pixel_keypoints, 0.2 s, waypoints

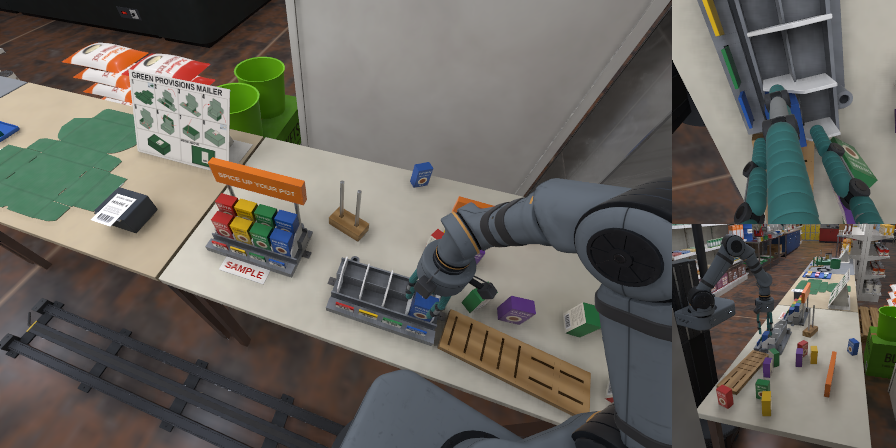R 216 183 732, 0 58 81, -19 -80 57, 58. Base. Camera 816, 0 -59 -81

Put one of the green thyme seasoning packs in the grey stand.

R606572478598632477585582484
